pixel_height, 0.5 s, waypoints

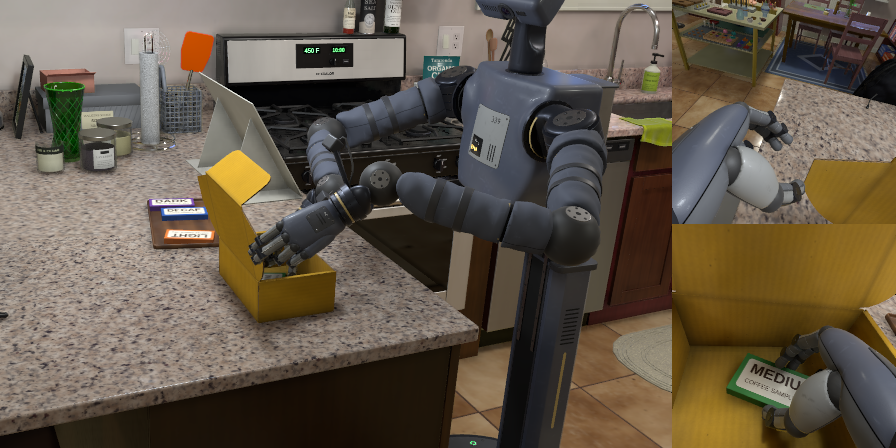R -88 712 1552, -6 91 -40, -100 -6 0, 47, tips 16 16 124, 24 75 125, 6 80 126, -10 43 56, -22 42 50. L -82 546 1317, -58 71 41, 57 0 82, 43, tips 15 -18 124, 24 -75 126, 6 -76 125, -10 -40 66, -21 -39 60. Base. Camera 735, 2 35 94, 100 -6 0

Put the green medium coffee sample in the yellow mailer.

R271270046501500499507t500496500i500504500m500504500r500500500l500500500 L267249189500500500501t500500500i500500500m500500500r500500500l501500500 B500500500
